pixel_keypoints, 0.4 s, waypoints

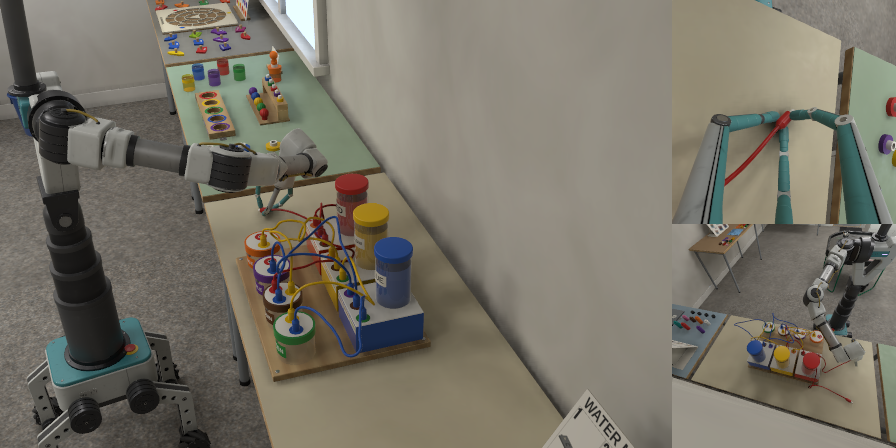R -214 -44 2326, -37 59 71, 15 -72 68, 17, tips 0 -15 198, 14 8 198, -12 7 198. Base. Camera 1224, -3 -84 -54

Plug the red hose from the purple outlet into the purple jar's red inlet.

R443445500427480504428473498t500507498i490495498m509495497 B500500500
